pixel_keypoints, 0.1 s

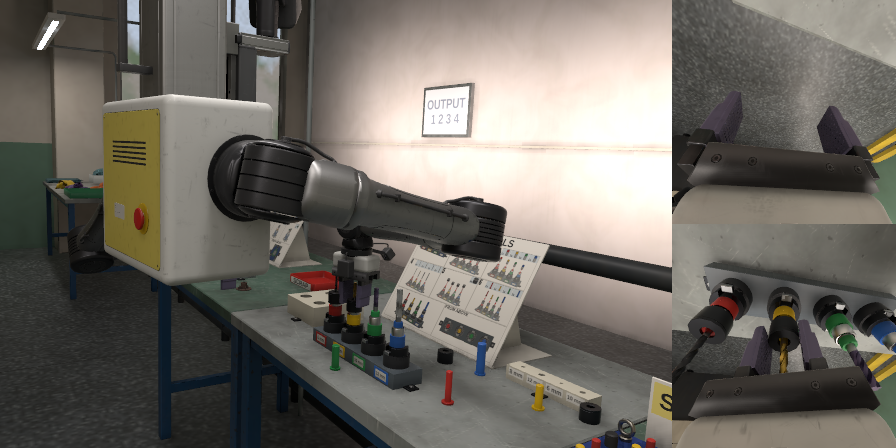R 41 168 1273, -4 99 13, 78 11 -62, 35. L -298 142 1444, -4 99 13, 62 13 -78, 94. Base. Camera 458, 4 -99 -13

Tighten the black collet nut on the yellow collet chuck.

R520532501514607503521614499 L383512500 B500500500
